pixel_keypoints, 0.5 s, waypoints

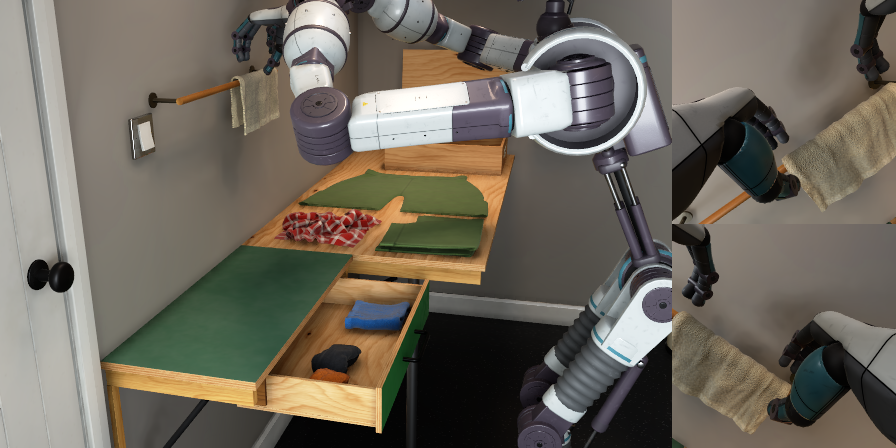R -137 -470 2021, -39 86 33, -91 -41 -1, 52, tips 21 22 153, 30 94 154, 6 94 155. L -198 -408 1836, -36 82 45, 83 50 -25, 52, tips 21 -22 153, 30 -94 154, 6 -94 154. Base. Camera 1491, -2 -95 -31

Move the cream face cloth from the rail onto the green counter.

R455190506451260507426241506t500500500m500500500 L426196509423273509398251510t500500500m500500500 B500500500
